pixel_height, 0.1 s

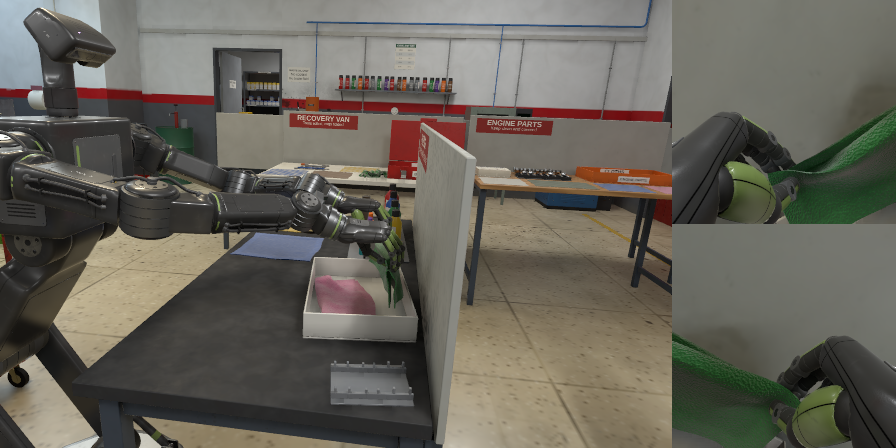R 126 330 929, 49 87 8, 87 -49 -3, 1, tips 18 45 121, 21 62 126, 3 60 126, -12 53 122, -27 55 109. L 127 330 1137, 49 86 -11, -87 50 1, 3, tips 17 -44 121, 21 -62 126, 4 -62 126, -13 -54 122, -27 -56 109. Base. Camera 481, 1 25 97, 100 -4 0

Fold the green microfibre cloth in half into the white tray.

R392265146500500499499t501520490i499480492m501490496r500501500l500500500 L383237147501500499497t501479489i499518493m501511495r500500500l500500500 B500500500
